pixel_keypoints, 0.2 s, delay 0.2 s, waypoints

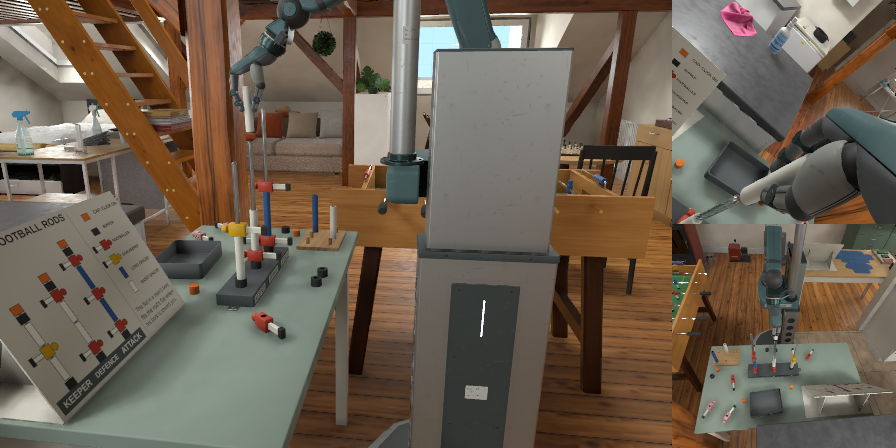R -207 -280 1179, 1 96 29, -99 -4 16, 11, tips 16 34 124, 21 62 125, 4 58 126. Base. Camera 504, 0 -96 -28

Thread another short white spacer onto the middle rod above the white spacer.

R409250501417330501408330500t501513496i500492498m501493497 B500500501
